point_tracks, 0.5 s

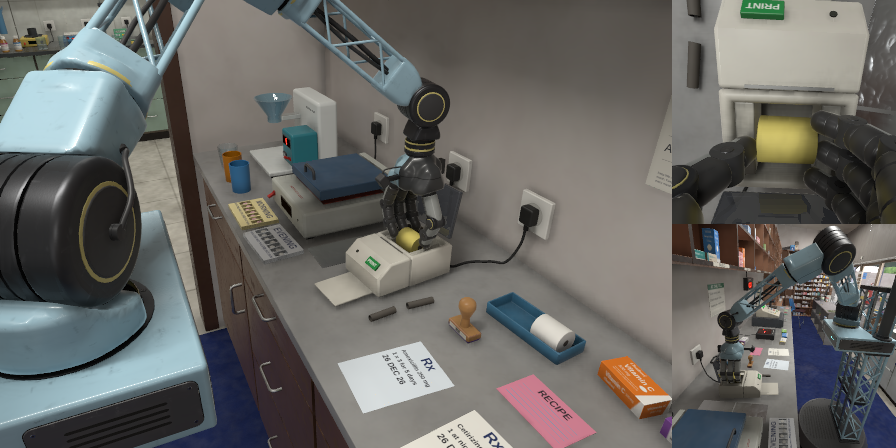R 169 14 1080, 2 89 46, -49 -40 78, 52, tips 0 -36 176, 30 32 178, 0 39 179, -30 32 177. Camera 613, -1 -89 -46
0: (416.6, 177.8, 1.025)
1: (423.9, 236.6, 1.052)
2: (403.4, 222.9, 1.108)
3: (0.000, -0.036, 0.176)
4: (0.030, 0.032, 0.178)
5: (0.000, 0.039, 0.179)
6: (-0.030, 0.032, 0.177)

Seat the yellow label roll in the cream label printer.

0: (416.5, 179.9, 1.026)
1: (421.4, 237.0, 1.060)
2: (405.4, 226.2, 1.104)
3: (0.000, -0.031, 0.175)
4: (0.030, 0.031, 0.178)
5: (0.000, 0.032, 0.177)
6: (-0.030, 0.030, 0.177)
